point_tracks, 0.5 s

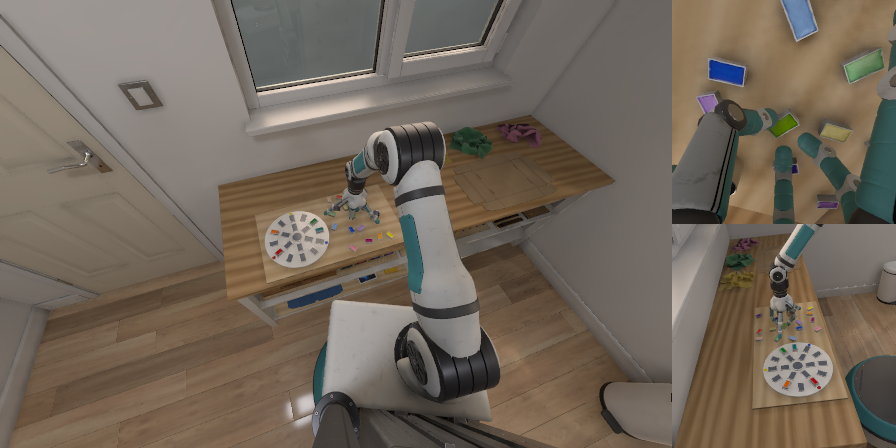R 74 -51 1036, 0 54 84, 19 -82 53, 29, tips 0 -23 147, 113 -37 129, 13 18 147, -14 18 147, -109 -35 133. Camera 886, 0 -54 -84
0: (353.8, 193.6, 0.935)
1: (351.0, 216.0, 1.022)
2: (352.8, 207.0, 1.049)
3: (0.000, -0.023, 0.147)
4: (0.113, -0.037, 0.129)
5: (0.013, 0.018, 0.147)
6: (-0.014, 0.018, 0.147)
7: (-0.109, -0.035, 0.133)

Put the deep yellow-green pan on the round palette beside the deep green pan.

0: (353.7, 196.3, 0.948)
1: (350.9, 218.1, 1.036)
2: (352.8, 209.1, 1.062)
6: (-0.014, 0.019, 0.147)
7: (-0.111, -0.036, 0.131)
